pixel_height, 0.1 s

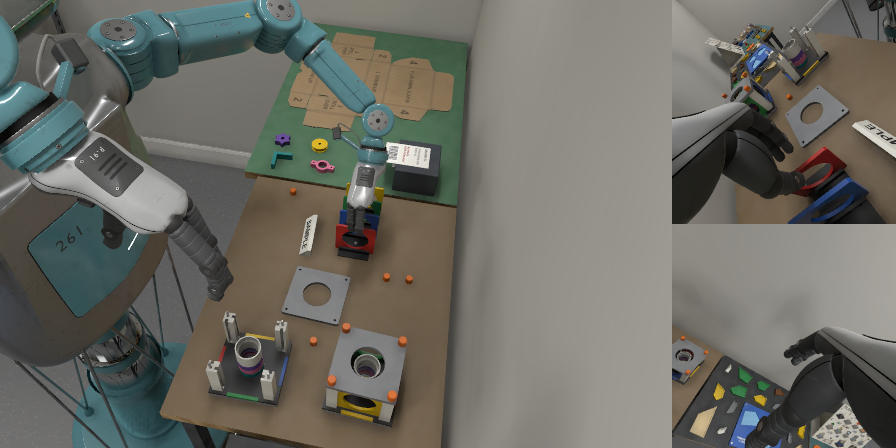R -146 405 298, 0 100 0, 92 0 -38, 96, tips 15 -12 123, 21 106 124, 4 106 125. L 72 885 764, 0 100 0, 19 0 98, 27, tips 15 -26 125, 21 -68 125, 4 -67 126. Base. Camera 997, 2 76 65, 100 -3 0

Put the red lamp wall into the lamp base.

L355222101500500500489t500494500i500505500m500506500
